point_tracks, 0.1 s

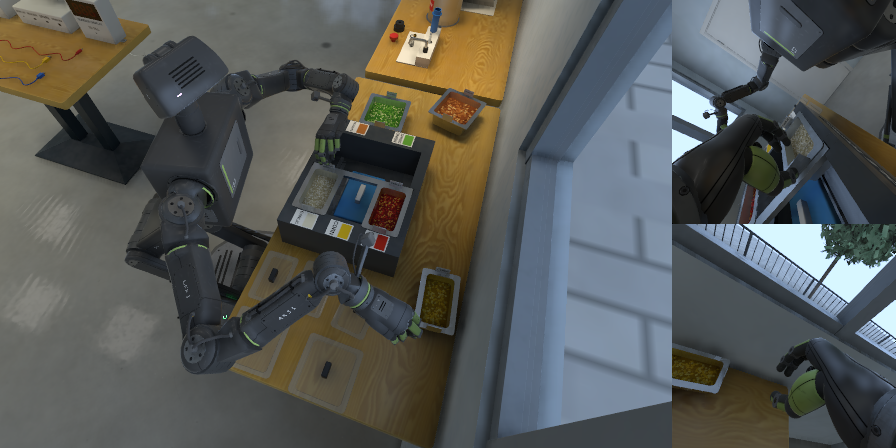R 137 215 829, 27 54 80, 83 29 -47, 30, tips 15 24 124, 24 69 125, 6 70 125, -10 40 66, -22 39 60. L -25 -203 1201, 6 88 48, 50 -44 75, 33, tips 16 -23 124, 24 -72 124, 4 -71 123, -10 -40 66, -22 -39 60. Base. Camera 1065, -1 -54 -84
0: (390.5, 302.2, 0.733)
1: (388.6, 318.2, 0.841)
2: (409.7, 327.9, 0.817)
3: (0.015, 0.024, 0.124)
4: (0.024, 0.069, 0.125)
5: (0.006, 0.070, 0.125)
6: (-0.010, 0.040, 0.066)
7: (-0.022, 0.039, 0.060)
10: (324.4, 119.0, 1.143)
11: (331.4, 155.1, 1.221)
12: (322.5, 160.5, 1.181)
13: (0.016, -0.023, 0.124)
14: (0.024, -0.072, 0.124)
15: (0.004, -0.071, 0.123)
16: (-0.010, -0.040, 0.066)
17: (-0.022, -0.039, 0.060)
base: (0.000, 0.000, 0.000)

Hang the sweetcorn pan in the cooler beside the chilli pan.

0: (390.5, 302.2, 0.733)
1: (388.6, 318.3, 0.841)
2: (409.7, 328.0, 0.817)
4: (0.023, 0.069, 0.125)
6: (-0.010, 0.041, 0.066)
7: (-0.021, 0.039, 0.060)
10: (324.2, 114.9, 1.129)
11: (331.0, 151.8, 1.205)
12: (322.6, 156.8, 1.168)
13: (0.016, -0.024, 0.124)
14: (0.024, -0.069, 0.126)
15: (0.006, -0.069, 0.125)
16: (-0.010, -0.040, 0.067)
17: (-0.021, -0.040, 0.059)
